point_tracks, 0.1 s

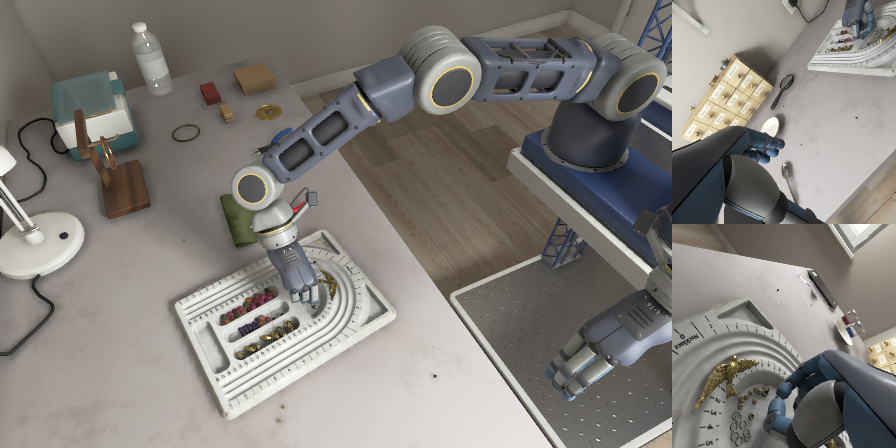R -53 126 820, 4 67 74, 48 64 -61, 0, tips 15 30 90, 16 46 91, 6 38 53, -8 36 48. L 298 159 551, 4 67 74, 91 -33 24, 81, tips 13 10 103, 18 -89 104, 3 -89 105, -11 -90 102. Camera 717, -4 -67 -74
0: (297.6, 251.7, 0.732)
1: (302.2, 290.4, 0.826)
2: (307.2, 298.7, 0.814)
3: (0.015, 0.030, 0.090)
4: (0.016, 0.046, 0.091)
5: (0.006, 0.038, 0.053)
6: (-0.008, 0.036, 0.048)
10: (630.8, 302.1, 0.462)
11: (620.1, 340.6, 0.563)
12: (553.5, 374.7, 0.539)
13: (0.013, 0.010, 0.103)
14: (0.018, -0.089, 0.104)
15: (0.003, -0.089, 0.105)
16: (-0.011, -0.090, 0.102)

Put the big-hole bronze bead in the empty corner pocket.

0: (310.0, 250.3, 0.726)
1: (313.7, 290.3, 0.820)
2: (318.5, 298.8, 0.807)
3: (0.016, 0.036, 0.088)
4: (0.017, 0.041, 0.088)
6: (-0.008, 0.035, 0.048)
10: (630.8, 301.9, 0.462)
11: (620.0, 340.5, 0.564)
12: (553.5, 374.6, 0.539)
